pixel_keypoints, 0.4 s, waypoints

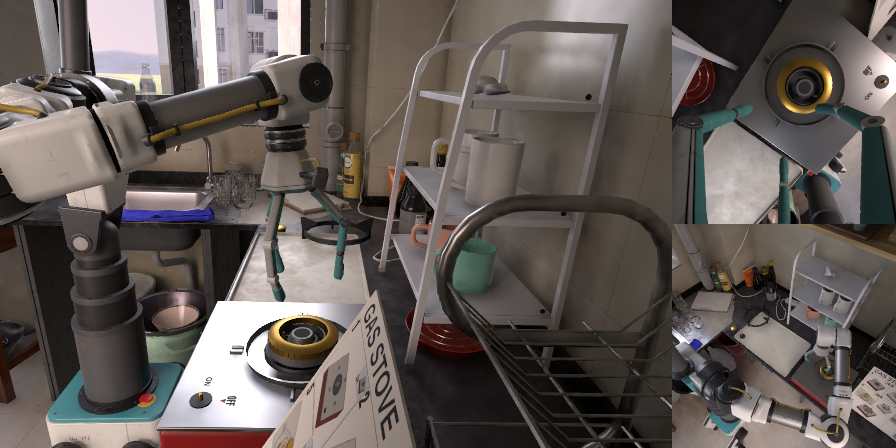R -58 85 687, 7 95 29, -99 10 -10, 109, tips 0 -61 200, 52 30 199, -53 30 199. Base. Camera 465, 3 -95 -32

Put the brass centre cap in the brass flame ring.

R435428645480509629434531647t500520500i482490500m517490500 B500500500
